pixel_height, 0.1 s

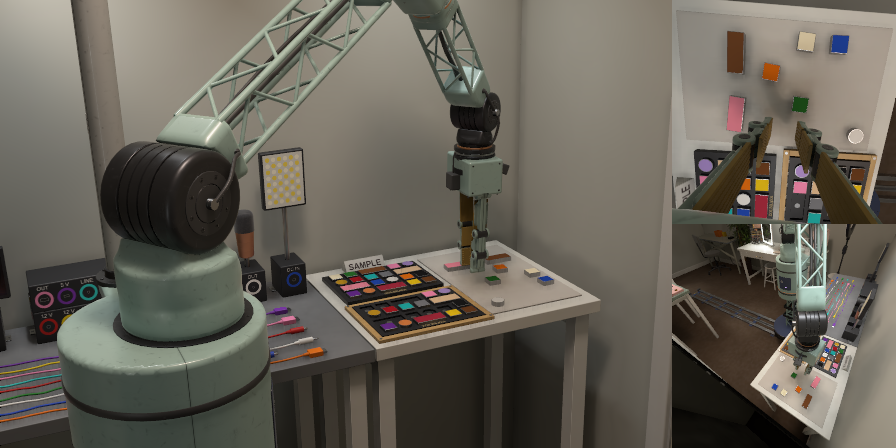R 278 734 1902, -2 100 -1, 30 -1 -96, 40. Base. Camera 795, -1 32 95, 100 4 0

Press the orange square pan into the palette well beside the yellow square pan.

R486252060501503498500 B500500500
